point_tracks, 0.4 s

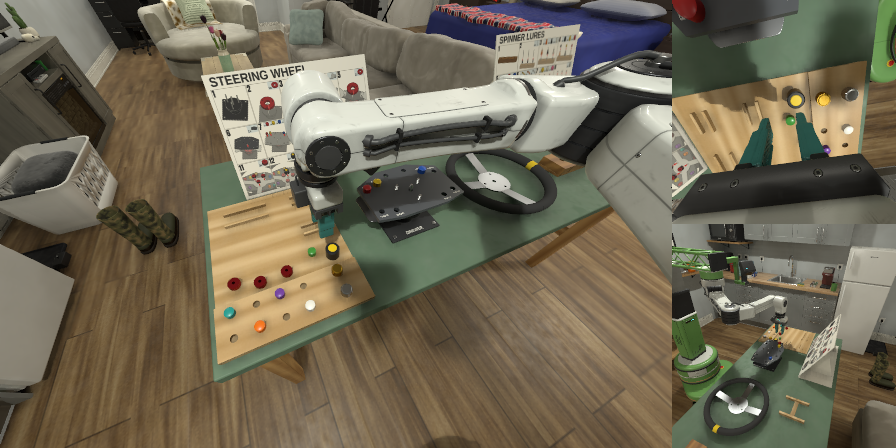R -28 -1 456, 0 63 78, 39 72 -58, 34. Base. Camera 447, 0 -63 -78
0: (317.4, 175.8, 0.362)
1: (316.6, 213.2, 0.471)
2: (326.0, 232.4, 0.440)
base: (0.000, 0.000, 0.000)

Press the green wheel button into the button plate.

0: (302.7, 198.0, 0.375)
1: (305.1, 229.3, 0.485)
2: (313.5, 249.1, 0.453)
